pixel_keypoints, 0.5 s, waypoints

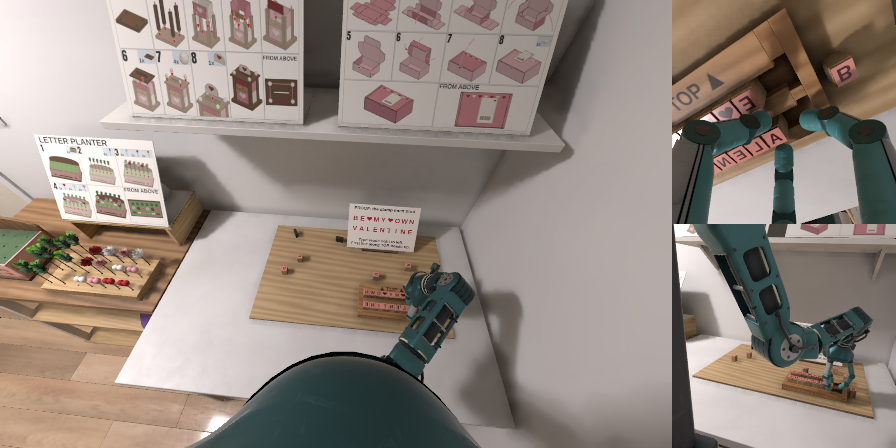R 248 267 806, -1 69 72, 41 66 -63, 30, tips 0 -22 152, 22 13 152, -21 12 153. Base. Camera 844, 0 -64 -76

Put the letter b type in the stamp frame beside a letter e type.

R592582482583602485595626470t500500500i500500500m500500500 B500500500
